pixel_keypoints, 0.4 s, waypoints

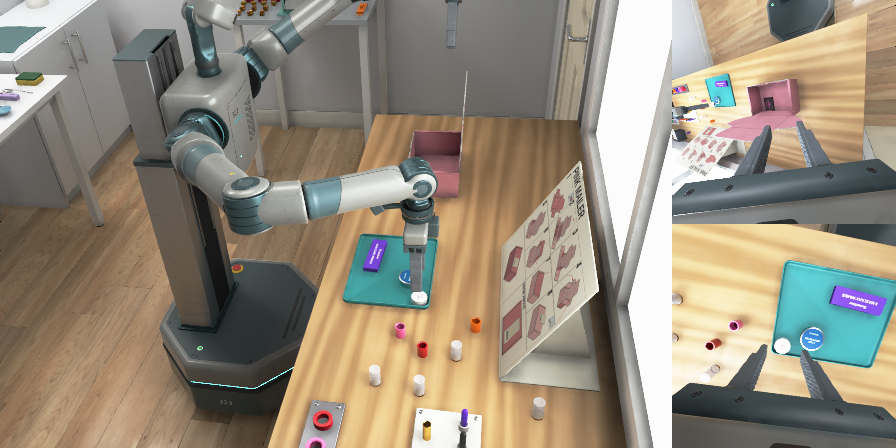R 183 115 1527, 8 79 60, 18 -61 77, 61. L 327 -512 1942, -2 99 17, 20 -16 97, 46. Base. Camera 1104, -8 -79 -60

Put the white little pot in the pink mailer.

R580527510579606512582573508 L615164500 B500500500
